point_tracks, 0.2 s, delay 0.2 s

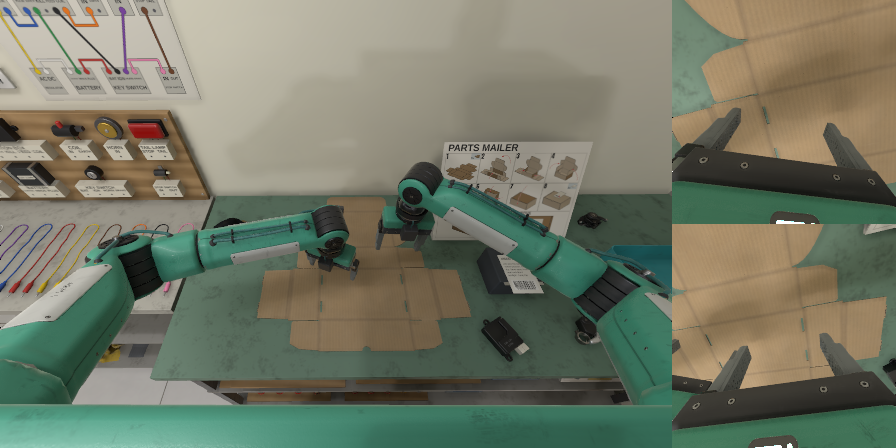R 158 54 732, -5 64 77, 100 4 3, 89. L -9 119 774, 2 54 84, 92 31 -22, 107. Base. Head 0 50. Camera 738, 0 -64 -77
0: (408.4, 212.9, 0.640)
1: (375.5, 243.2, 0.731)
2: (417.9, 244.8, 0.734)
10: (330.0, 245.9, 0.673)
11: (353.8, 275.1, 0.760)
12: (310.4, 258.9, 0.788)
base: (0.000, 0.000, 0.000)
head: (0.001, 0.873)

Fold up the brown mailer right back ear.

0: (408.4, 212.9, 0.640)
1: (375.5, 243.3, 0.730)
2: (417.9, 244.8, 0.734)
10: (330.4, 257.8, 0.715)
11: (353.0, 284.1, 0.802)
12: (311.8, 268.3, 0.830)
